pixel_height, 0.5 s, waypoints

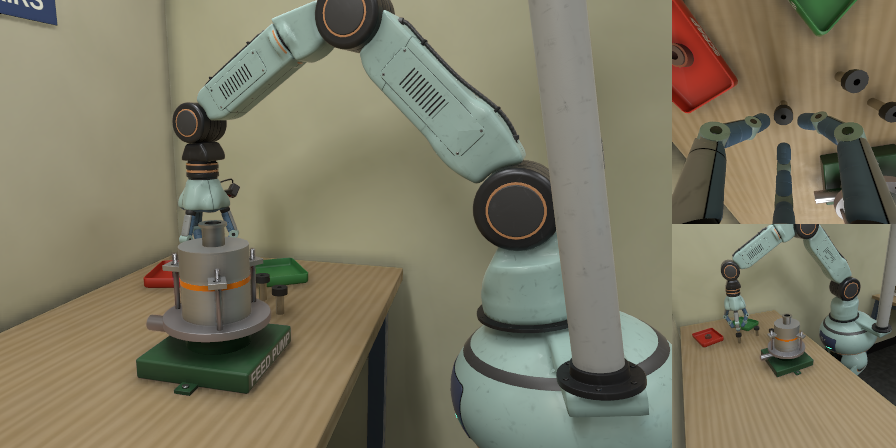R -249 264 974, 0 100 0, 55 -1 -84, 37, tips 0 -27 146, 23 13 147, -23 13 146. Base. Camera 356, 0 20 98, 100 0 0

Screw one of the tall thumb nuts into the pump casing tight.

R206276048500500500501t500500500i501500500m500501500 B500500500
